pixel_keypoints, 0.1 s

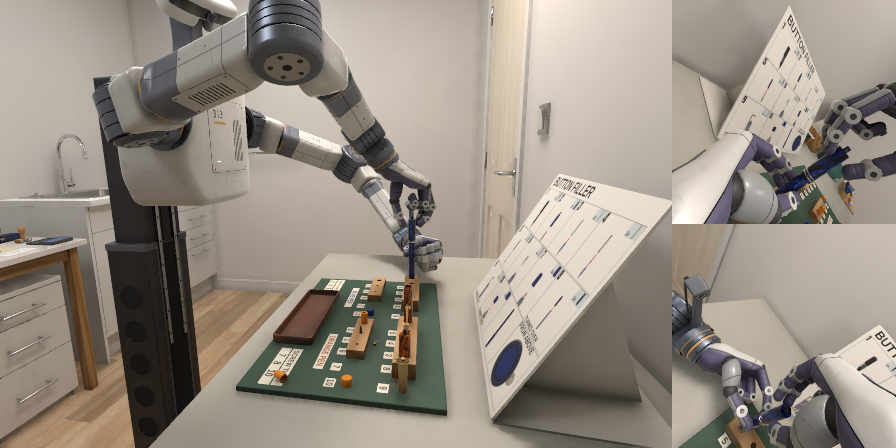R 166 -6 857, 5 99 16, 98 -8 16, 22, tips 15 29 124, 23 65 125, 7 66 125, -10 40 65, -22 39 59. L 175 69 873, -59 17 -79, -81 -9 58, 9, tips 16 -35 125, 24 -58 125, 7 -58 124, -10 -43 56, -22 -41 51. Base. Camera 1121, -3 -98 -18

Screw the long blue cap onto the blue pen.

R572413499566495493580492508t500500500i500500500m500500500r500500501l500499500 L596527500572542498579545503t503477491i498512495m498509495r500501500l501501501 B500500500
